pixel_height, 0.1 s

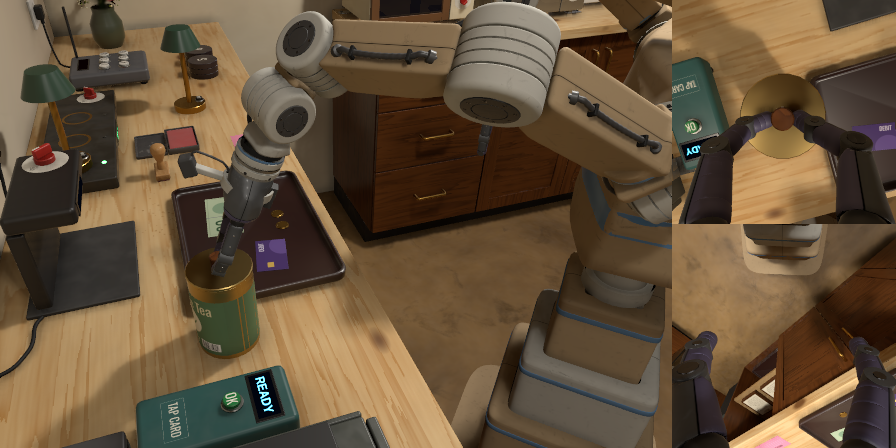R 284 450 918, 0 100 0, -44 0 -90, 126, tips 0 -74 146, 0 74 147. L -158 473 579, -39 92 -3, -8 -1 100, 15, tips 0 15 144, 0 -17 145. Camera 622, 0 58 81, 100 0 0

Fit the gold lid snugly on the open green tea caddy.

R491129172500500500500 L220262141500500498486t500473485i500540476
